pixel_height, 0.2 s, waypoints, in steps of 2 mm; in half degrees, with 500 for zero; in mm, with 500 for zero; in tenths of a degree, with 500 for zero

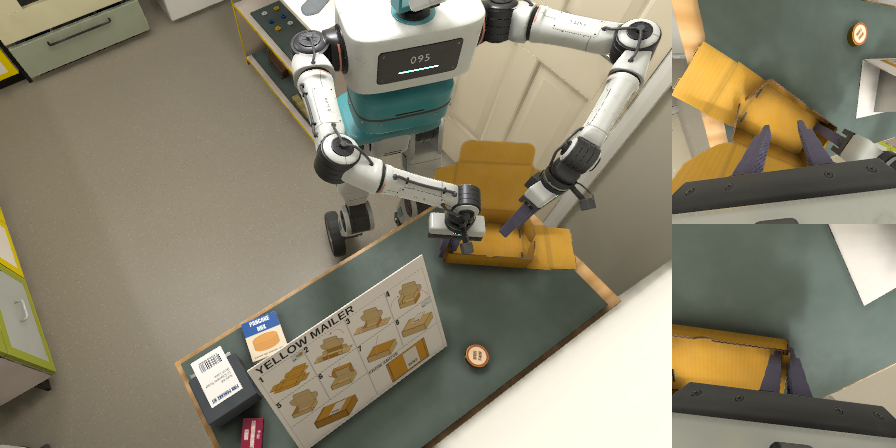R 263 1133 540, 0 100 0, -100 0 10, 9. L 417 1040 566, -29 95 -13, -74 -31 -59, 49. Base. Camera 1961, -2 87 49, 100 3 0

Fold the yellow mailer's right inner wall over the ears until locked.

R444251413500500500499 L530229456517463500506 B500500500
